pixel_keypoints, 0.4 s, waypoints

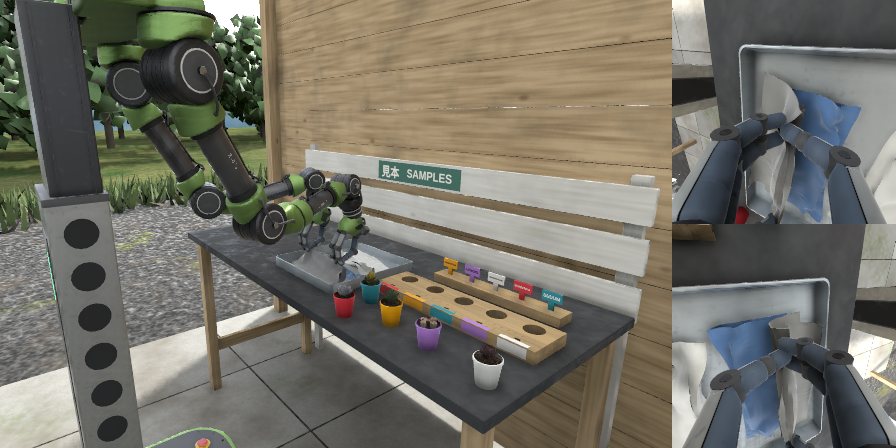R 15 115 1353, -29 96 2, -75 -22 -63, 0, tips 0 -1 140, 12 2 143, -12 7 145. L -94 81 1494, -30 95 1, 75 23 63, 0, tips 0 5 141, 12 -6 144, -12 -6 144. Base. Camera 1320, -1 -97 -25

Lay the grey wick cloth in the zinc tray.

R522506515511559510506558510t500517489i500486492m500481490 L489490514480540511474537507t500480487i500517491m500518490 B500499500
